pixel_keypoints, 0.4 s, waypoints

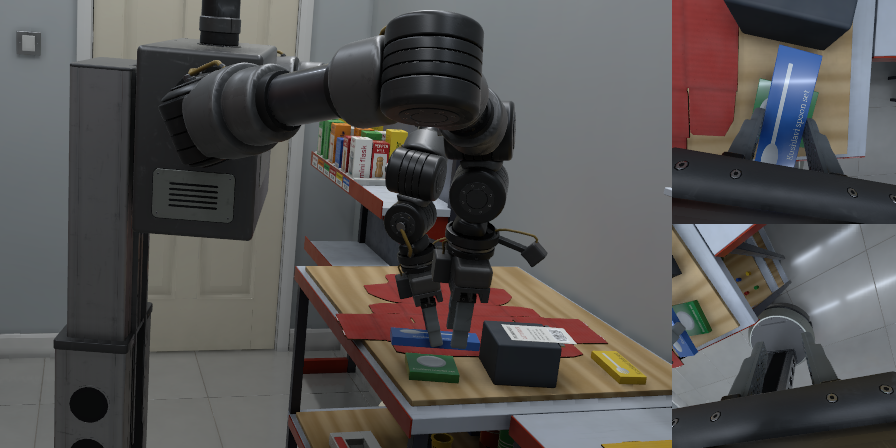R 166 145 1200, -8 91 40, 0 40 -92, 40. L 168 188 1501, 21 95 24, 2 24 -97, 44. Base. Camera 599, 8 -97 -23

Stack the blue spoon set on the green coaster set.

R632538502617639501622672501 L581594505596703499592678509 B500500499
